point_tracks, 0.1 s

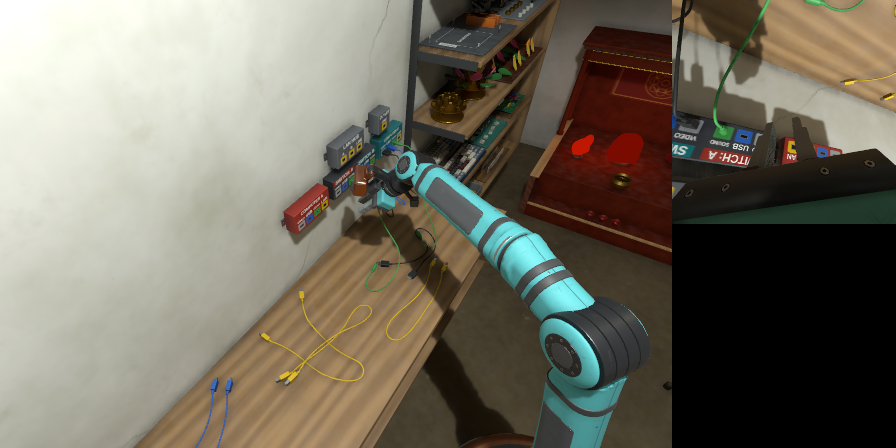R 80 -56 1196, -56 38 74, -8 86 -50, 23. Camera 1037, -6 -73 -68
0: (388.5, 186.2, 1.108)
1: (362.2, 198.0, 1.207)
2: (361.6, 210.3, 1.186)

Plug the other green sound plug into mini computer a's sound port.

0: (389.6, 189.4, 1.104)
1: (362.7, 199.3, 1.204)
2: (361.4, 212.5, 1.181)
